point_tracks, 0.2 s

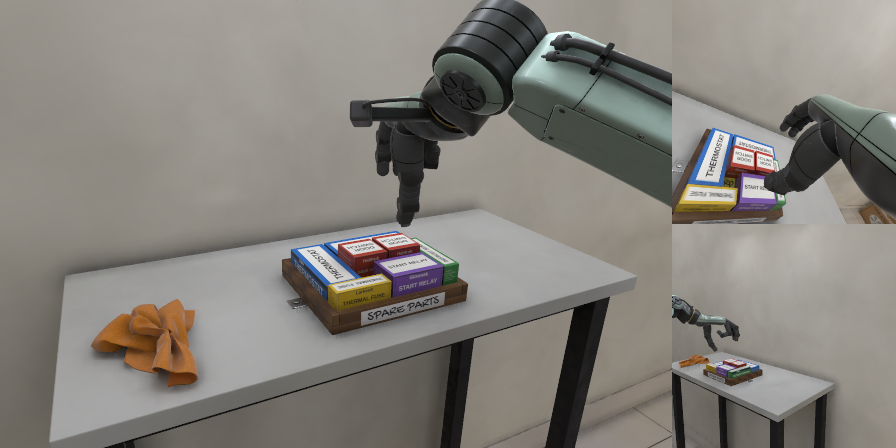R 80 -48 630, -5 73 68, -8 -68 73, 80, tips 19 7 149, 31 105 150, 8 106 150, -14 48 79. Camera 339, 1 -94 -35
0: (412.0, 103.2, 0.548)
1: (404.0, 211.9, 0.594)
2: (390.8, 163.5, 0.666)
3: (0.019, 0.007, 0.149)
4: (0.031, 0.105, 0.150)
5: (0.008, 0.106, 0.150)
6: (-0.014, 0.048, 0.079)

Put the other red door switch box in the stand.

0: (408.2, 94.8, 0.519)
1: (399.2, 205.3, 0.578)
2: (394.1, 150.2, 0.643)
5: (0.008, 0.105, 0.150)
6: (-0.013, 0.048, 0.079)
